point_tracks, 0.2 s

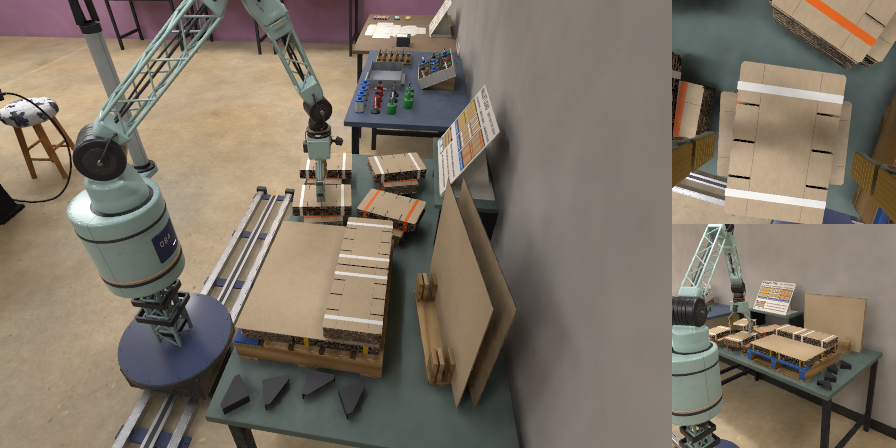R -55 -144 1622, 3 78 63, -1 63 -78, 174. Base. Camera 1055, -3 -78 -63
0: (319.8, 161.1, 1.546)
1: (322.3, 174.2, 1.697)
2: (320.3, 201.5, 1.546)
base: (0.000, 0.000, 0.000)

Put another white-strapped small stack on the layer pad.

0: (320.1, 165.1, 1.560)
1: (322.5, 177.8, 1.711)
2: (320.6, 205.2, 1.560)
